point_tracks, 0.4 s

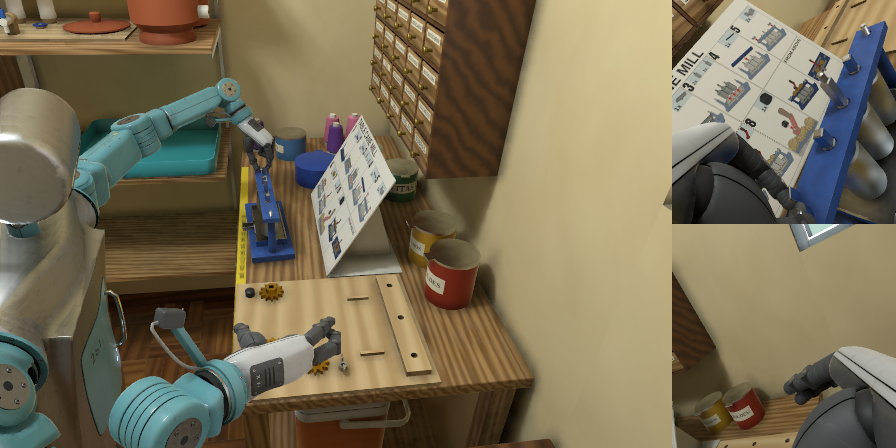R -67 138 656, -4 -15 99, 100 -2 4, 96, tips 15 -12 123, 21 106 124, 4 106 125. L -211 -163 1422, 0 84 54, -92 -21 32, 3, tips 21 -34 123, 16 -60 124, 7 -45 62. Base. Camera 1616, 3 -84 -54
0: (277.8, 367.9, 0.537)
1: (239.9, 328.8, 0.653)
2: (328.5, 326.5, 0.658)
3: (0.015, -0.012, 0.123)
4: (0.021, 0.106, 0.124)
5: (0.004, 0.106, 0.125)
10: (257.5, 125.9, 1.357)
11: (257.3, 165.0, 1.425)
12: (264.5, 166.5, 1.418)
13: (0.021, -0.034, 0.123)
14: (0.016, -0.060, 0.124)
15: (0.007, -0.045, 0.062)
base: (0.000, 0.000, 0.000)

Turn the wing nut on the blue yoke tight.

0: (277.0, 368.0, 0.537)
1: (239.3, 328.9, 0.653)
2: (327.9, 326.5, 0.657)
10: (256.8, 126.3, 1.354)
11: (254.4, 165.7, 1.422)
12: (266.6, 166.6, 1.417)
13: (0.015, -0.024, 0.125)
14: (0.015, -0.068, 0.126)
15: (0.007, -0.044, 0.073)
